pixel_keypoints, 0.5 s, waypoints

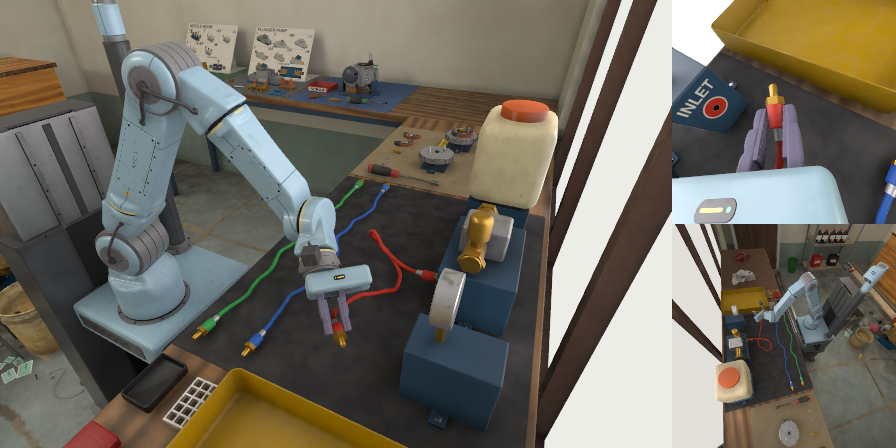R -6 159 588, 21 86 -47, -97 14 -17, 16. Base. Camera 1405, -1 -83 -55

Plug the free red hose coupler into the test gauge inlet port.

R467553488509641510499649504 B500500500
